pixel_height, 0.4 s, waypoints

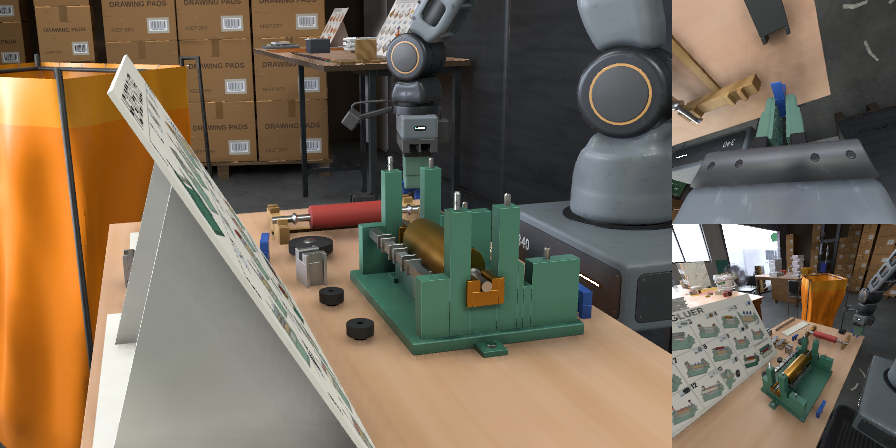R 119 250 1224, 0 100 1, -1 -1 100, 9. Base. Camera 297, -1 25 97, 100 3 0

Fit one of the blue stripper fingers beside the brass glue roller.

R418138127501498499491
